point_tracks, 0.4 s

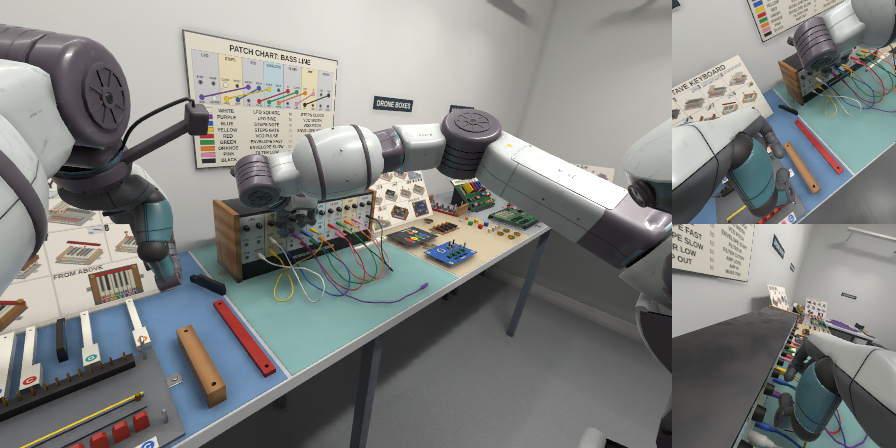R -107 18 826, -10 72 68, 76 -39 52, 10, tips 22 37 133, 26 80 135, 9 54 85. L -219 77 406, 19 93 30, 50 17 -85, 8, tips 24 -38 133, 26 -78 135, 9 -54 93. Base. Camera 450, 7 -93 -36
0: (296.9, 195.2, 0.744)
1: (291.7, 231.7, 0.818)
2: (300.6, 227.4, 0.834)
3: (0.022, 0.037, 0.133)
4: (0.026, 0.080, 0.135)
5: (0.009, 0.054, 0.085)
10: (138.4, 194.2, 0.370)
11: (173.3, 283.3, 0.394)
12: (172.5, 276.5, 0.418)
13: (0.024, -0.038, 0.133)
14: (0.026, -0.078, 0.135)
15: (0.009, -0.054, 0.093)
base: (0.000, 0.000, 0.000)

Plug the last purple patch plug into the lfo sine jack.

0: (336.5, 185.6, 0.694)
1: (323.1, 227.0, 0.758)
2: (330.7, 223.0, 0.777)
3: (0.024, 0.038, 0.133)
4: (0.026, 0.079, 0.135)
5: (0.008, 0.054, 0.093)
10: (234.3, 203.5, 0.441)
11: (261.6, 275.7, 0.474)
12: (255.5, 269.9, 0.496)
14: (0.026, -0.079, 0.135)
